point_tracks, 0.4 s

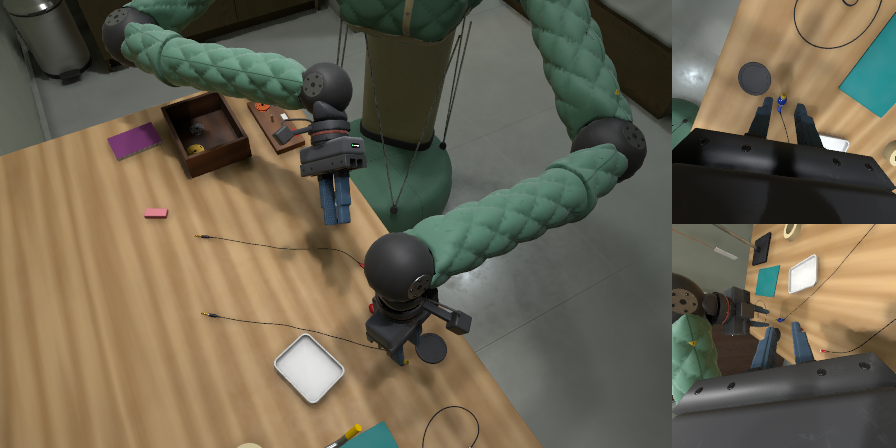R 2 -11 797, 9 100 -1, -68 7 73, 22. L 110 195 773, 15 68 72, -69 60 -42, 31. Camera 1592, 0 -57 -82
0: (329.4, 142.9, 0.798)
1: (344.9, 215.0, 0.781)
2: (327.5, 217.1, 0.812)
10: (400.9, 304.1, 0.687)
11: (394.4, 357.7, 0.763)
12: (414.8, 335.0, 0.784)

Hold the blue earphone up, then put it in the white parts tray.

0: (329.4, 142.8, 0.798)
1: (344.9, 214.9, 0.781)
2: (327.5, 217.0, 0.812)
10: (398.1, 316.5, 0.722)
11: (392.2, 366.4, 0.798)
12: (411.4, 345.5, 0.818)
